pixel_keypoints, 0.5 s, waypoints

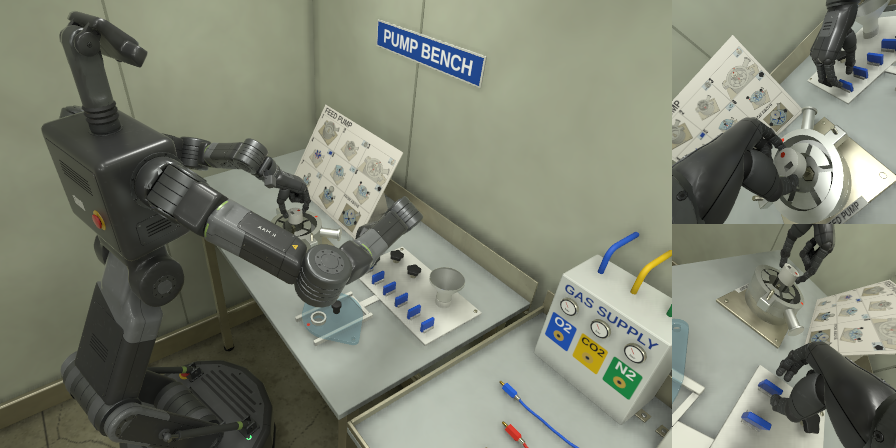R 90 92 1319, 0 81 59, -56 -48 67, 27, tips 15 26 124, 24 68 126, 6 67 125, -10 40 66, -21 39 60. L -117 -35 1376, 1 81 59, -92 24 -32, 22, tips 15 -20 124, 15 -71 125, 7 -45 63, -10 -42 56, -22 -42 51. Base. Camera 910, 0 -81 -59

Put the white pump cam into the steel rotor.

R533495500538556498526540502t500500500i500500500m500500500l500500500 L456430504455485506463481502t502480496i502520495m500500500r500500500l500500500 B500500500
